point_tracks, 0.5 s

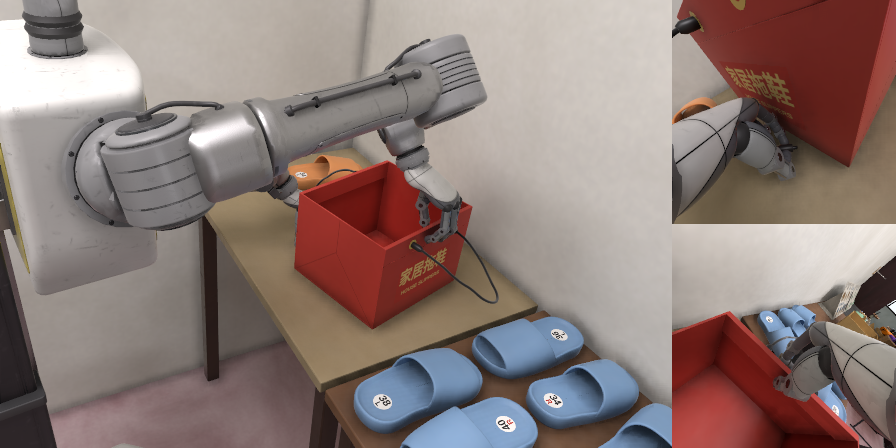R 194 16 1212, -10 83 54, 82 38 -44, 5, tips 17 39 134, 25 62 135, 6 59 135, -11 55 130. L -56 57 1431, -3 95 32, -97 5 -23, 0, tips 18 -39 122, 22 -61 123, 7 -47 78, -11 -43 69. Base. Camera 1619, 9 -83 -55
0: (443.3, 178.8, 1.146)
1: (426.3, 228.6, 1.217)
2: (437.2, 233.4, 1.206)
3: (0.017, 0.039, 0.134)
4: (0.025, 0.062, 0.135)
5: (0.006, 0.059, 0.135)
6: (-0.011, 0.055, 0.130)
10: (312.6, 198.4, 1.392)
11: (307.4, 247.2, 1.429)
12: (315.7, 246.7, 1.433)
13: (0.018, -0.039, 0.122)
14: (0.022, -0.061, 0.123)
15: (0.007, -0.047, 0.078)
16: (-0.011, -0.043, 0.069)
base: (0.000, 0.000, 0.000)

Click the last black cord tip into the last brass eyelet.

0: (443.2, 178.7, 1.146)
1: (427.3, 229.0, 1.216)
2: (436.1, 232.8, 1.207)
3: (0.013, 0.052, 0.129)
4: (0.023, 0.052, 0.131)
5: (0.006, 0.057, 0.134)
6: (-0.011, 0.053, 0.129)
10: (307.4, 172.3, 1.371)
11: (306.7, 223.9, 1.398)
12: (314.7, 222.6, 1.406)
13: (0.021, -0.062, 0.111)
14: (0.024, -0.039, 0.109)
15: (0.007, -0.047, 0.072)
16: (-0.011, -0.044, 0.063)
